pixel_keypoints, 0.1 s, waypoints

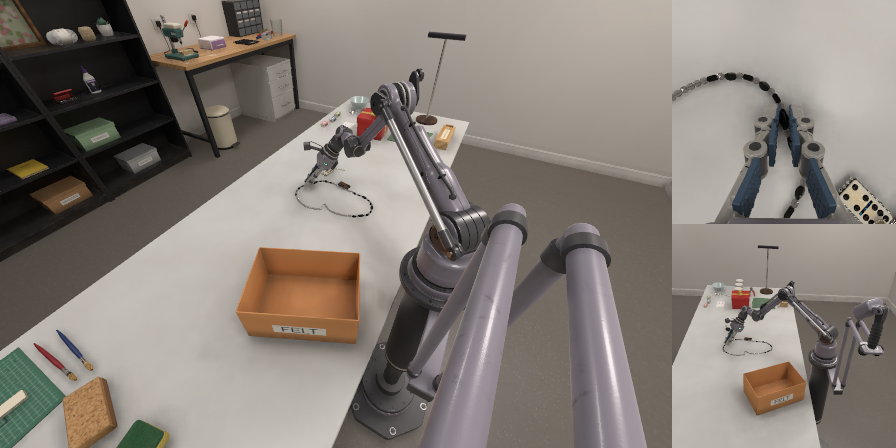R -108 -171 1057, -58 61 54, -7 -70 71, 10. Camera 640, 0 -71 -70

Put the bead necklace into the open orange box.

R488400497472437500472433492
